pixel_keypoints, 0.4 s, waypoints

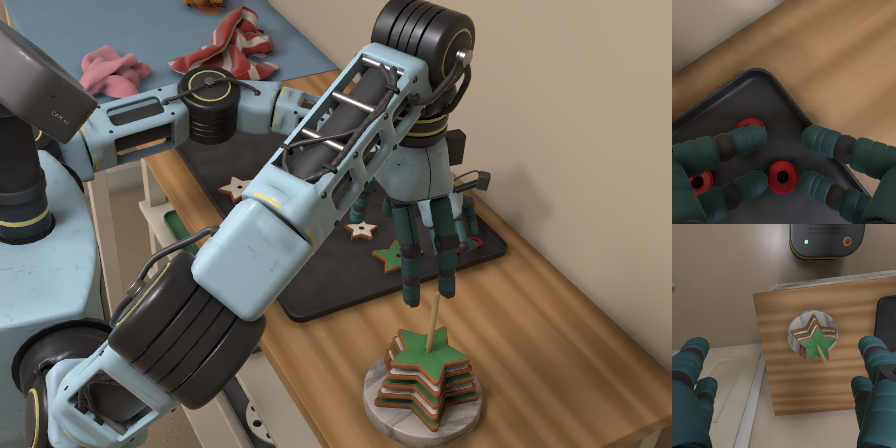R 64 22 865, -4 79 61, -37 -58 73, 112, tips 19 -66 131, 19 66 131, -19 66 131, -19 -66 131. L 215 40 1429, 48 75 46, -18 60 -78, 22, tips 19 19 109, 19 -19 109, -19 -19 109, -19 19 109. Base. Camera 912, 4 -79 -61

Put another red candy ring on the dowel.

R574380500592595500537476500 L597455503628549503629528501t500500500i500500500m500501500r500499500 B500500500
